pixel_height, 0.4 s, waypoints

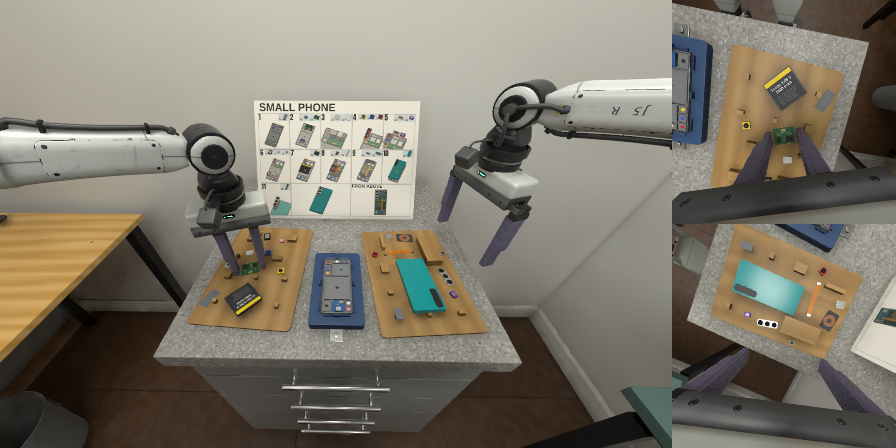R 273 351 377, 0 100 0, -28 0 96, 128. L -187 401 340, 0 100 0, -95 0 -30, 43. Base. Head 0 40. Camera 418, 0 64 77, 100 0 0

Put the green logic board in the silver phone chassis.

R462235066500500500500 L248263020500501500492 B500500500 E501500
